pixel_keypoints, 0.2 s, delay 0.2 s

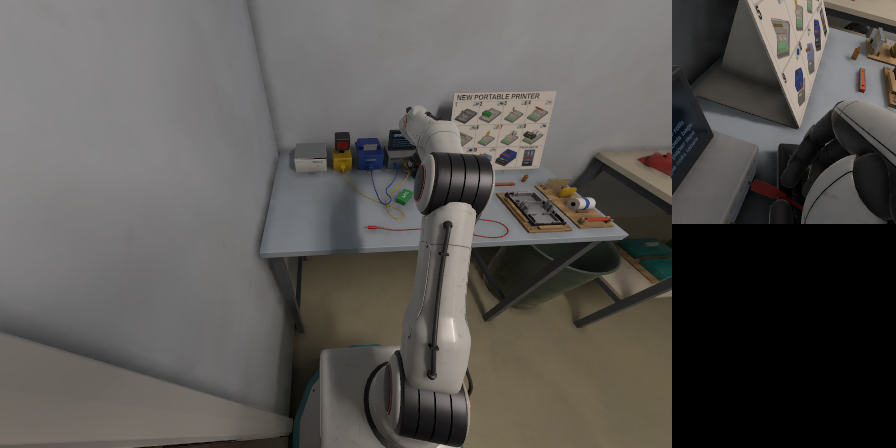R 353 -232 950, -10 35 93, 99 5 9, 5, tips 24 47 155, 25 86 157, 9 61 103, -14 57 89, -30 56 82. Base. Camera 562, 0 -68 -73

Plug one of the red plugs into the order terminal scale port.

R596390500580417501583417500t500505500i501495500m500500502r500500504l500500502
